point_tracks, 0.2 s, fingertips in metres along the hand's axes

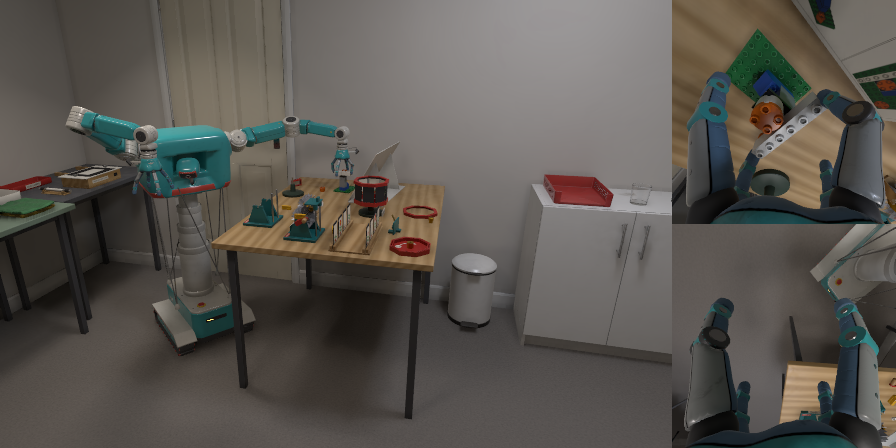R -726 -140 1819, 0 94 35, 81 -20 55, 126, tips 0 -73 123, 72 0 123, 0 72 123, -72 0 123. L 35 -291 2547, 1 94 35, 91 14 -39, 89, tips 0 53 123, 75 0 122, 0 -49 123, -75 0 121. Base. Camera 714, 0 -94 -34
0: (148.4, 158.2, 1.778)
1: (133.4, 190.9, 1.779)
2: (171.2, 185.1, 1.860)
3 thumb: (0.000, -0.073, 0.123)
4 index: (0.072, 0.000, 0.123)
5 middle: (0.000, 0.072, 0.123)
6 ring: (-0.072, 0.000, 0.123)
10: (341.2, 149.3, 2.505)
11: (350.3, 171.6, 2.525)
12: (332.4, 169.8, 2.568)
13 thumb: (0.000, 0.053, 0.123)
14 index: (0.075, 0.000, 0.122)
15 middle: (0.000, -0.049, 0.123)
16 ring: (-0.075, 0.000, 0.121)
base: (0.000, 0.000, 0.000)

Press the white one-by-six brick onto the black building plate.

0: (148.4, 158.2, 1.778)
1: (133.3, 190.9, 1.779)
2: (171.2, 185.1, 1.860)
10: (341.3, 149.8, 2.506)
11: (349.1, 172.0, 2.529)
12: (333.7, 170.4, 2.566)
13 thumb: (0.000, 0.022, 0.118)
15 middle: (0.000, -0.007, 0.110)
16 ring: (-0.076, 0.000, 0.121)
